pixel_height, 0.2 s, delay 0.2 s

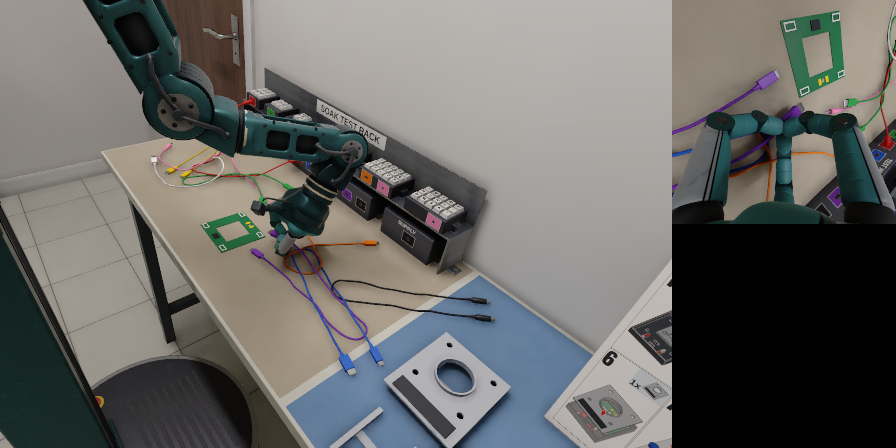R -61 523 636, -39 85 34, 20 -29 94, 1, tips 0 -9 136, 6 3 134, -9 5 136. Base. Camera 554, 6 60 80, 100 -9 0

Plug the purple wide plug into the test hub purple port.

R295217054519549494499t500504497i496498497m506496495 B500500500
